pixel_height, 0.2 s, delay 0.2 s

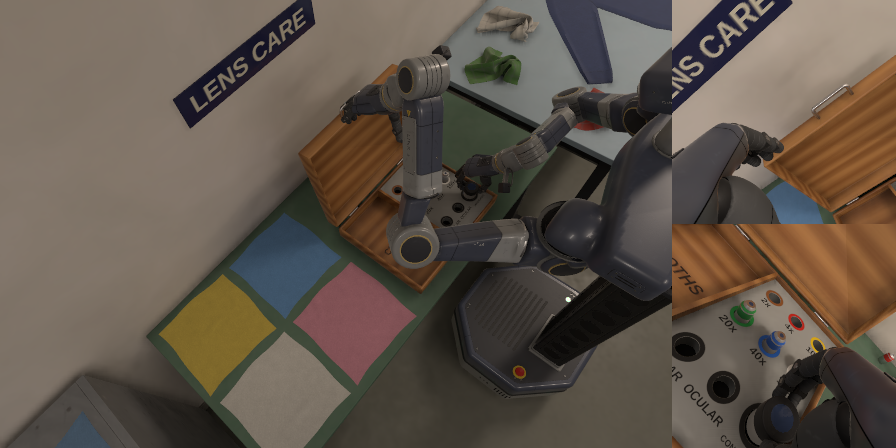R 286 1147 727, 0 100 0, -90 0 44, 35, tips 15 21 124, 24 71 125, 6 70 125, -10 43 55, -22 42 51. L 11 738 641, 0 100 0, 75 0 -66, 96, tips 15 12 123, 21 -106 124, 4 -106 125, -13 -107 122, -28 -104 102. Base. Camera 1224, -9 87 48, 99 11 0

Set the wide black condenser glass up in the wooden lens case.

R470186073497500501485t501512498i499494499m500494498r500500501l500500500 L377124486500500500500 B500500500
